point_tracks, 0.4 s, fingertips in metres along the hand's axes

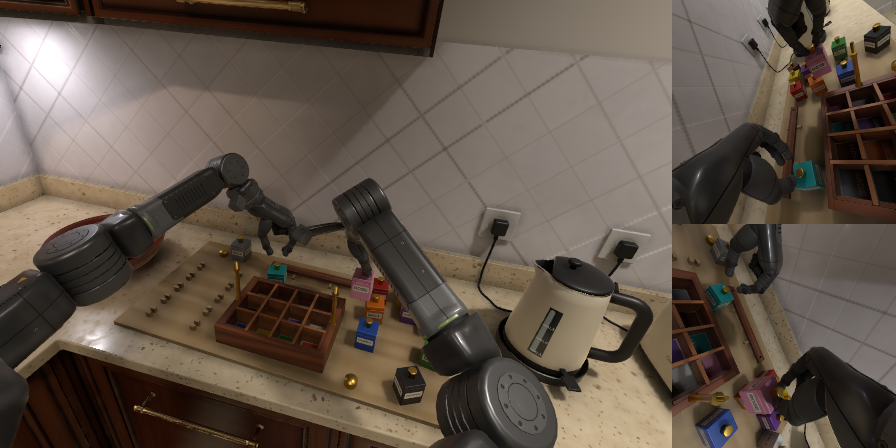R 62 88 710, 26 82 51, -13 -49 86, 2, tips 15 33 124, 17 55 126, 6 44 65, -10 41 58, -22 41 52. L -140 62 829, -8 87 48, -97 5 -26, 20, tips 14 -29 124, 23 -64 125, 6 -64 125, -10 -40 67, -21 -39 60. Base. Camera 588, 8 -87 -49
0: (351.1, 217.6, 0.649)
1: (366.1, 269.1, 0.700)
2: (363.9, 262.9, 0.719)
3 thumb: (0.015, 0.033, 0.124)
4 index: (0.017, 0.055, 0.126)
5 middle: (0.006, 0.044, 0.065)
6 ring: (-0.010, 0.041, 0.058)
7 little: (-0.022, 0.041, 0.052)
10: (277.0, 204.0, 0.771)
11: (268.4, 249.4, 0.824)
12: (285.1, 248.3, 0.834)
13 thumb: (0.014, -0.029, 0.124)
14 index: (0.023, -0.064, 0.125)
15 middle: (0.006, -0.064, 0.125)
16 ring: (-0.010, -0.040, 0.067)
17 little: (-0.021, -0.039, 0.060)
base: (0.000, 0.000, 0.000)

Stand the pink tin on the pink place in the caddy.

0: (309.4, 221.1, 0.653)
1: (327.4, 271.1, 0.707)
2: (326.0, 265.2, 0.724)
3 thumb: (0.016, 0.047, 0.119)
4 index: (0.018, 0.041, 0.120)
5 middle: (0.006, 0.045, 0.063)
6 ring: (-0.010, 0.042, 0.056)
7 little: (-0.022, 0.042, 0.051)
10: (276.5, 203.9, 0.770)
11: (267.9, 249.3, 0.823)
12: (284.8, 248.2, 0.833)
13 thumb: (0.015, -0.029, 0.124)
14 index: (0.024, -0.065, 0.125)
15 middle: (0.007, -0.064, 0.125)
